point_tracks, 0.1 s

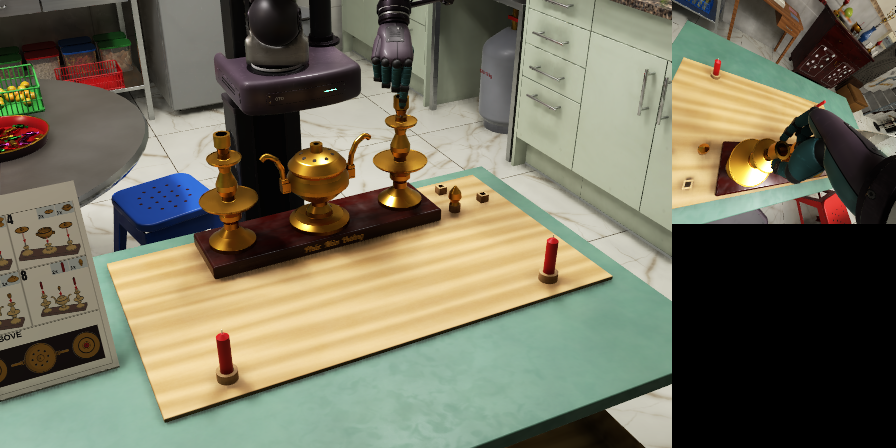R 126 -243 1499, 3 87 50, -6 50 -86, 18, tips 14 24 124, 16 68 125, 6 45 65, -10 42 58, -22 41 52. Base. Camera 809, -3 -86 -50
0: (401.3, 34.7, 1.439)
1: (400.3, 92.9, 1.515)
2: (400.6, 100.0, 1.483)
3: (0.014, 0.024, 0.124)
4: (0.016, 0.068, 0.125)
5: (0.006, 0.045, 0.065)
6: (-0.010, 0.042, 0.058)
7: (-0.022, 0.041, 0.052)
base: (0.000, 0.000, 0.000)

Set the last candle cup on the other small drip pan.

0: (401.1, 34.9, 1.439)
1: (400.1, 93.4, 1.514)
2: (400.4, 99.9, 1.484)
3: (-0.001, 0.028, 0.124)
4: (0.030, 0.064, 0.125)
5: (0.006, 0.045, 0.067)
6: (-0.010, 0.042, 0.060)
7: (-0.021, 0.041, 0.053)
